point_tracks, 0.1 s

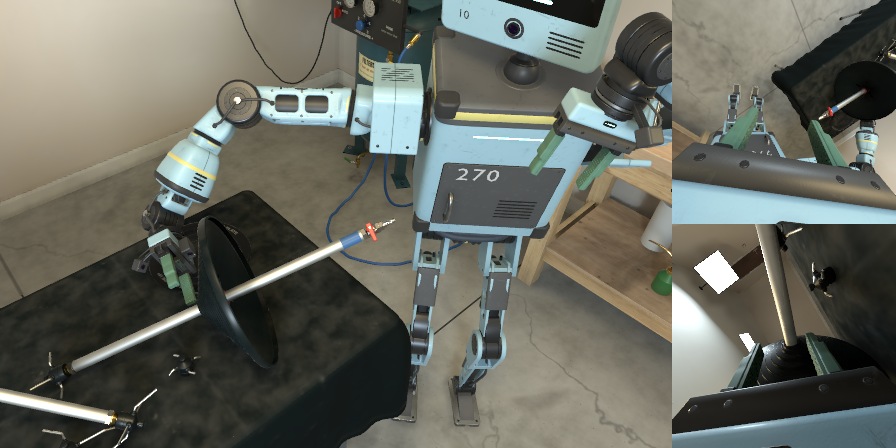R -305 131 1085, 38 67 -64, 27 58 77, 60. L 340 -77 829, -30 69 66, -95 -27 -15, 70. Camera 959, 1 -74 -68
0: (169.5, 246.8, 1.162)
1: (170.8, 278.9, 1.055)
2: (190.3, 298.6, 1.116)
10: (610.3, 106.1, 0.749)
11: (533.3, 163.2, 0.822)
12: (586.0, 180.3, 0.835)

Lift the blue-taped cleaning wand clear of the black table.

0: (169.6, 247.5, 1.161)
1: (172.1, 280.8, 1.057)
2: (189.4, 298.3, 1.112)
